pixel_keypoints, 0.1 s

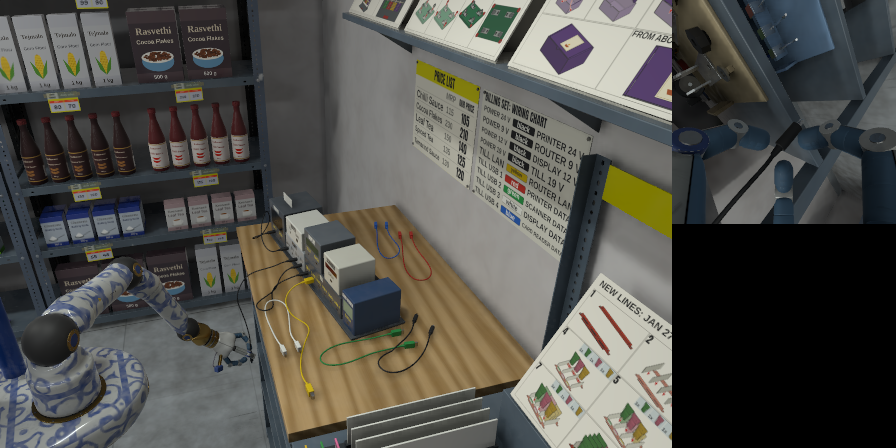R -296 454 1842, 72 46 52, -59 1 81, 29, tips 0 -23 132, 20 11 133, -20 11 132. Base. Camera 1790, -2 -89 -46

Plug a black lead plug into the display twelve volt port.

R386676500417695502412692498t500505500i497499500m503498500
